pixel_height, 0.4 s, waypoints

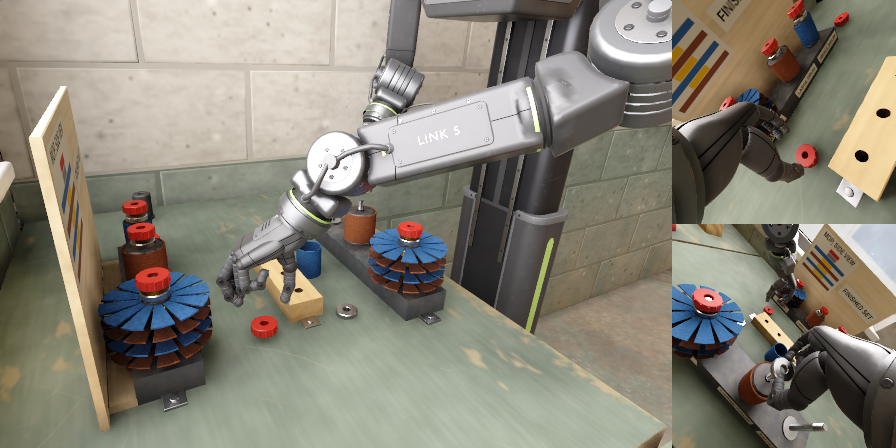R 53 229 688, 2 100 -7, -75 -3 -66, 16, tips 14 19 91, 14 58 92, 5 38 53, -8 35 47, -18 35 43. L -83 296 459, 0 100 1, 100 0 6, 45, tips 13 -10 105, 20 -68 105, 6 -68 105, -8 -34 56, -18 -33 50. Base. Camera 358, 1 39 92, 100 -4 0

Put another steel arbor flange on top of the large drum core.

R360193124500500500485t500505498i501492497m500500500r500500500l500499500 L261299053500500500501t500500500i500500500m500499500r500500499l500500500 B500500500
